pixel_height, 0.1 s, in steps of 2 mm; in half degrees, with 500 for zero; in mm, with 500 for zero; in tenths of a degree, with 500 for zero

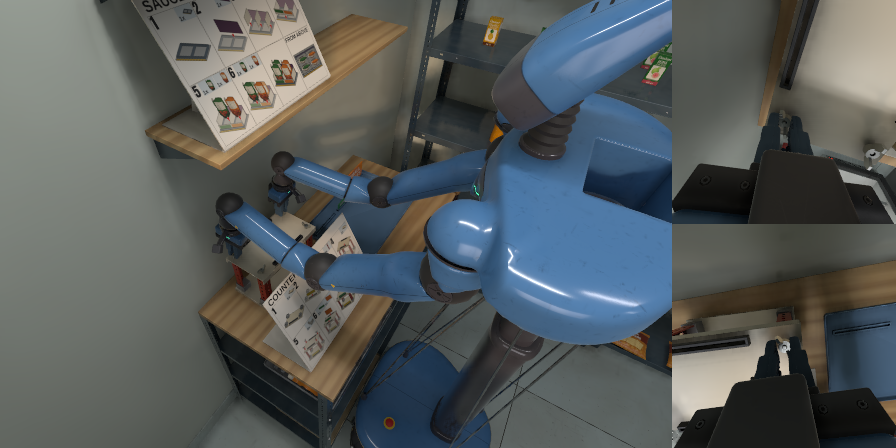R -174 949 962, -12 99 8, 51 -1 86, 15. L -302 950 769, -12 99 8, 88 14 -46, 14. Base. Camera 1984, 2 73 69, 100 -2 0

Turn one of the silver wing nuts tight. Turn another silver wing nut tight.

R280209517501495500496 L234251516501494500497 B500500500
